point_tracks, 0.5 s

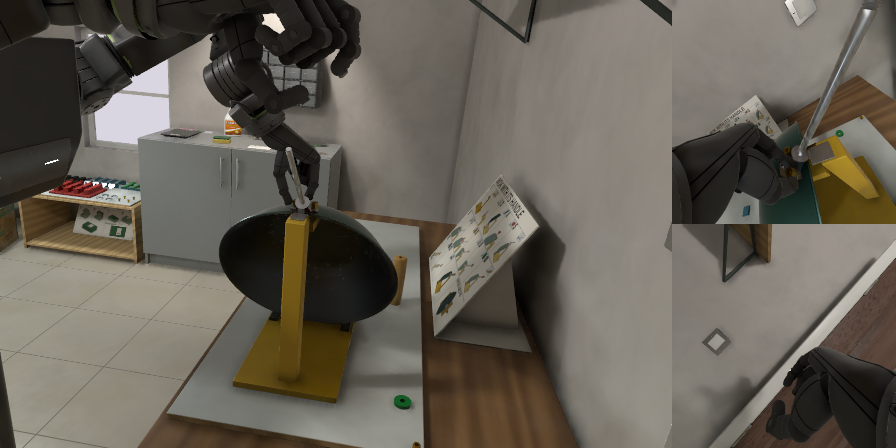R -7 -92 346, 57 80 18, 81 -51 -30, 11, tips 14 23 91, 14 56 92, 5 36 62, -8 34 55, -17 33 50. L -61 -39 777, -8 94 33, -98 -2 -19, 4, tips 12 -27 104, 14 -51 106, 5 -38 53, -8 -35 47, -18 -35 43. Base. Camera 538, 8 -94 -33
0: (219.3, -66.4, 0.325)
1: (307.1, 103.2, 0.350)
2: (342.7, 77.3, 0.341)
3: (0.014, 0.023, 0.091)
4: (0.014, 0.056, 0.092)
5: (0.005, 0.036, 0.062)
6: (-0.008, 0.034, 0.055)
7: (-0.017, 0.033, 0.050)
10: (300.3, 120.0, 0.738)
11: (287.8, 197.5, 0.775)
12: (303.4, 198.0, 0.780)
13: (0.012, -0.027, 0.104)
14: (0.014, -0.051, 0.106)
15: (0.005, -0.038, 0.053)
16: (-0.008, -0.035, 0.047)
17: (-0.018, -0.035, 0.043)
base: (0.000, 0.000, 0.000)

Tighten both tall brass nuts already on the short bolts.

0: (217.9, -66.3, 0.323)
1: (306.2, 104.2, 0.349)
2: (342.0, 78.1, 0.340)
4: (0.015, 0.055, 0.092)
7: (-0.018, 0.033, 0.050)
10: (299.5, 119.5, 0.736)
11: (289.0, 198.5, 0.767)
12: (301.1, 196.2, 0.784)
14: (0.014, -0.052, 0.106)
15: (0.005, -0.038, 0.057)
16: (-0.008, -0.035, 0.051)
17: (-0.018, -0.034, 0.046)
